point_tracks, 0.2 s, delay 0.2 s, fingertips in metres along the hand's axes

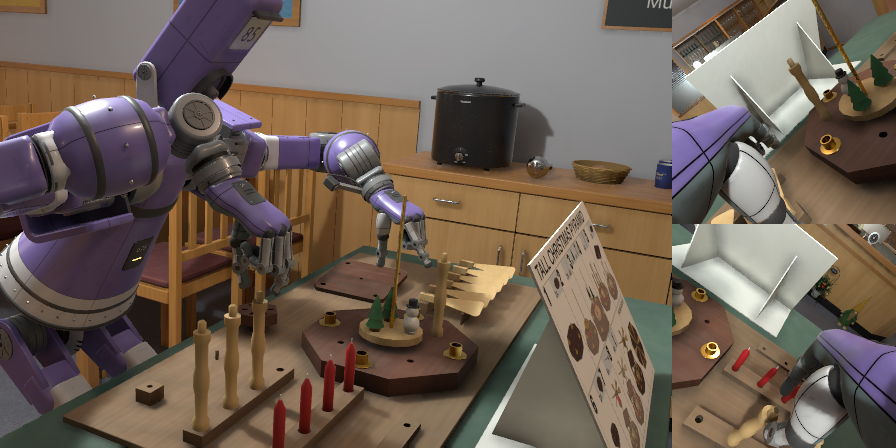R -100 76 915, -6 97 25, 89 16 -42, 19, tips 15 23 125, 15 70 125, 6 44 74, -10 40 66. L 125 70 1280, 11 99 5, -66 3 75, 72, tips 15 12 123, 15 -106 124, 6 -44 74, -10 -40 66. Base. Camera 485, 6 -97 -25
0: (262.5, 191.9, 0.885)
1: (247.0, 278.0, 0.923)
2: (272.2, 283.9, 0.907)
3 thumb: (0.015, 0.023, 0.125)
4 index: (0.015, 0.070, 0.125)
5 middle: (0.006, 0.044, 0.074)
6 ring: (-0.010, 0.040, 0.066)
10: (395.6, 196.0, 1.274)
11: (384.7, 260.5, 1.315)
12: (421.3, 260.9, 1.246)
13 thumb: (0.015, 0.012, 0.123)
14 index: (0.015, -0.106, 0.124)
15 middle: (0.006, -0.044, 0.074)
16 ring: (-0.010, -0.040, 0.066)
base: (0.000, 0.000, 0.000)

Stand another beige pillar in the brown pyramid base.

0: (261.4, 211.2, 0.892)
1: (246.3, 295.9, 0.930)
2: (271.0, 302.0, 0.913)
3 thumb: (0.015, 0.022, 0.124)
5 middle: (0.006, 0.044, 0.075)
6 ring: (-0.010, 0.040, 0.065)
10: (395.6, 196.1, 1.274)
11: (384.8, 260.5, 1.315)
12: (421.3, 260.9, 1.246)
14 index: (0.016, -0.106, 0.124)
